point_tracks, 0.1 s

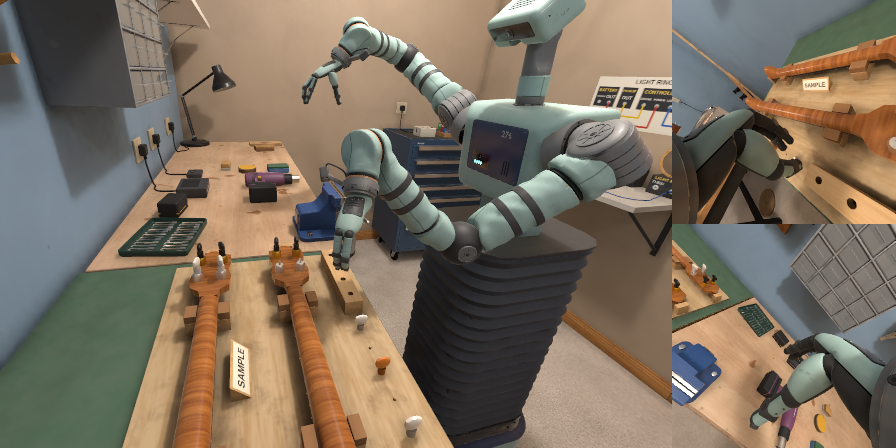R -39 -365 939, -5 91 42, -96 6 -26, 81, tips 13 -10 103, 18 89 104, 3 90 105. L 14 63 570, -6 90 43, 19 -41 89, 22, tips 13 -22 104, 20 -57 106, 5 -57 105. Base. Camera 423, 6 -91 -42
0: (323.4, 54.2, 0.889)
1: (338.1, 100.6, 0.952)
2: (305.0, 99.3, 0.925)
3: (0.013, -0.010, 0.103)
4: (0.018, 0.089, 0.104)
5: (0.003, 0.090, 0.105)
10: (348.0, 195.7, 0.518)
11: (344.7, 252.4, 0.588)
12: (340.8, 264.4, 0.551)
13: (0.013, -0.022, 0.104)
14: (0.020, -0.057, 0.106)
15: (0.005, -0.057, 0.105)
base: (0.000, 0.000, 0.000)

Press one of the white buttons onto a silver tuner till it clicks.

0: (323.3, 54.3, 0.888)
1: (338.1, 100.7, 0.951)
2: (305.0, 99.4, 0.925)
10: (357.5, 207.2, 0.507)
11: (350.5, 263.9, 0.576)
12: (353.1, 277.3, 0.538)
13: (0.013, -0.023, 0.104)
14: (0.020, -0.057, 0.105)
